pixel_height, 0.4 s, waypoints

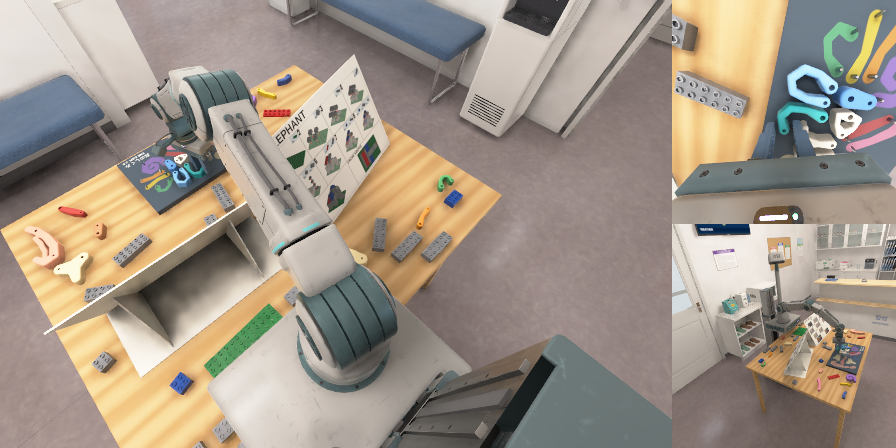R -399 745 667, 0 100 1, -90 0 43, 25. Base. Head -44 58. Camera 788, 0 85 53, 100 0 0

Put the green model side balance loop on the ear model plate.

R221133168502529499531 B500500500
